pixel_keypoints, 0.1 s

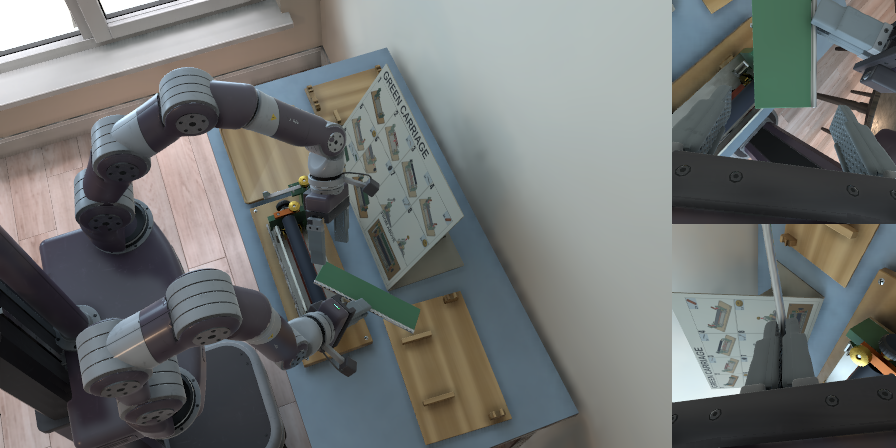R 48 166 1358, 61 -19 77, -37 78 49, 7. L -11 45 1373, 5 91 41, -43 39 -81, 94. Base. Camera 1474, -2 -47 -88

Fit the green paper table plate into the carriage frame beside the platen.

R491643509520589511520601508 L466418516467522513494481513 B500500500
